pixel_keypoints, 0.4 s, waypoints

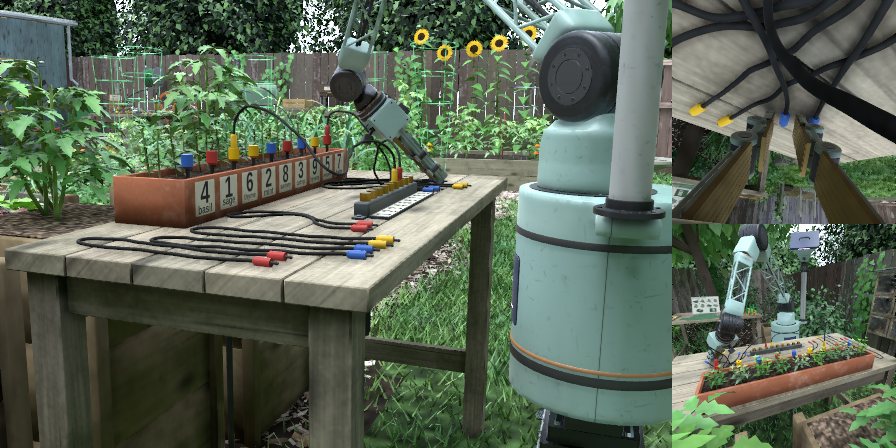R 265 -137 1858, 69 67 27, -21 -18 96, 27. Camera 228, 1 -98 -18

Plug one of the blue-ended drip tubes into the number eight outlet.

R568377500599425503595422498
